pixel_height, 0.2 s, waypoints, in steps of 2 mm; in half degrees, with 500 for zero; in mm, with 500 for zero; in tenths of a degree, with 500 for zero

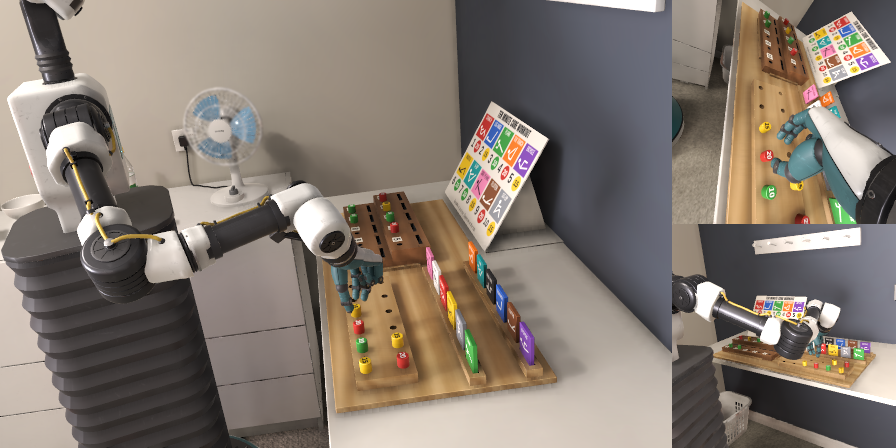R -35 571 964, 0 100 -1, 45 1 89, 30, tips 15 24 124, 24 69 125, 6 70 125, -10 40 66, -22 39 60. Base. Camera 1574, -5 39 92, 99 12 0

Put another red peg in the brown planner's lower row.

R355308492500500500501t500500500i500501500m500501500r500500500l500500500 B500500500
